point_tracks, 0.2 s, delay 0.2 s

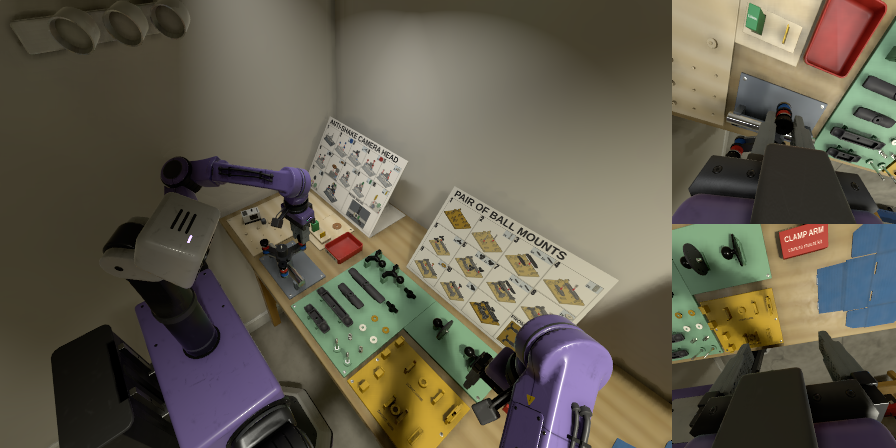R 272 306 514, 2 71 70, 61 55 -57, 94. L -109 39 960, 2 71 70, 74 47 -49, 25. Base. Camera 811, -2 -71 -70
0: (527.8, 380.4, 0.430)
1: (468.4, 377.4, 0.546)
2: (530.9, 438.2, 0.481)
10: (296.1, 206.6, 0.875)
11: (305.1, 239.0, 0.949)
12: (295.3, 231.9, 0.971)
base: (0.000, 0.000, 0.000)

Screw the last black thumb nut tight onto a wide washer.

0: (528.0, 380.5, 0.430)
1: (468.5, 377.4, 0.546)
2: (531.1, 438.2, 0.481)
10: (296.4, 206.8, 0.877)
11: (299.0, 240.4, 0.946)
12: (301.9, 231.1, 0.975)
